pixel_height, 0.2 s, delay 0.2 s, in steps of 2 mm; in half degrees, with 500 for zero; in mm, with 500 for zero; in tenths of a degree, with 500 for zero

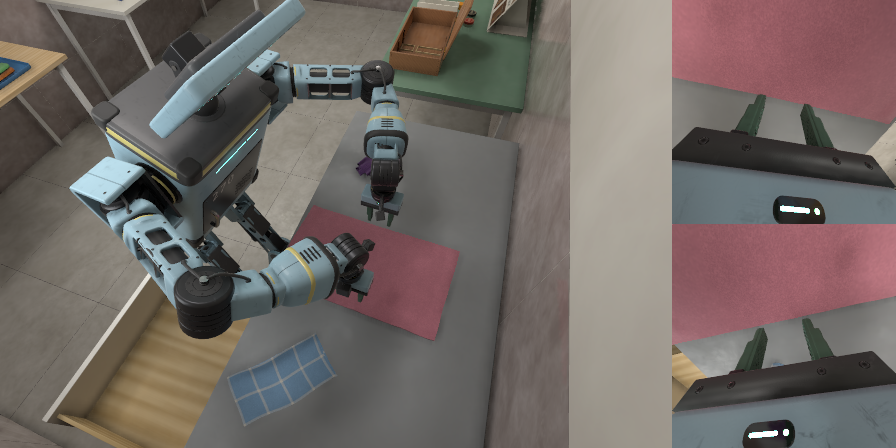R 2 893 395, 1 100 0, 92 -1 -39, 50. L 99 896 637, 0 100 1, -93 0 38, 50. Base. Camera 1792, -3 82 57, 100 4 0

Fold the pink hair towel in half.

R349294444500500500500 L379220443500500500500 B500500500
